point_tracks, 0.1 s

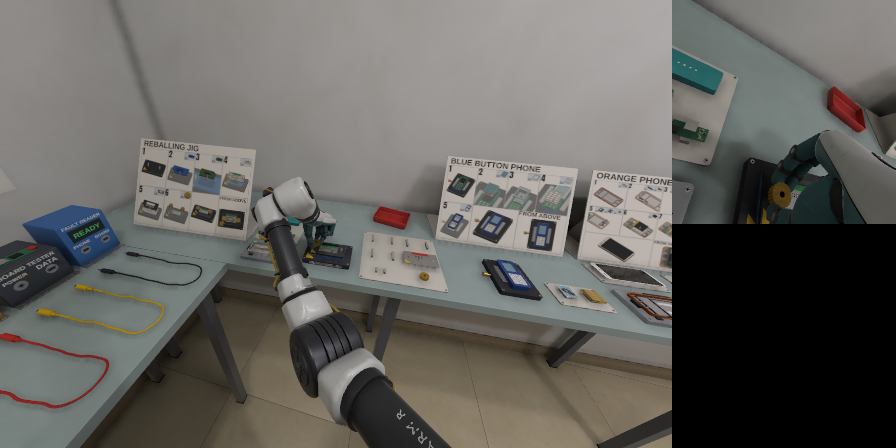R -62 54 686, -6 84 53, 50 -44 75, 18, tips 14 30 124, 23 63 125, 6 63 126, -10 43 56, -22 41 51. Base. Camera 461, 5 -84 -53
0: (315.1, 205.9, 0.623)
1: (311.2, 243.7, 0.672)
2: (318.2, 237.6, 0.701)
3: (0.014, 0.030, 0.124)
4: (0.023, 0.063, 0.125)
5: (0.006, 0.063, 0.126)
6: (-0.010, 0.043, 0.056)
7: (-0.022, 0.041, 0.051)
base: (0.000, 0.000, 0.000)

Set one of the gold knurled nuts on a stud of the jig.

0: (314.9, 206.8, 0.625)
1: (312.4, 243.2, 0.680)
2: (316.7, 239.4, 0.697)
3: (0.015, 0.047, 0.118)
4: (0.023, 0.055, 0.123)
5: (0.006, 0.054, 0.122)
6: (-0.011, 0.043, 0.055)
7: (-0.021, 0.041, 0.052)
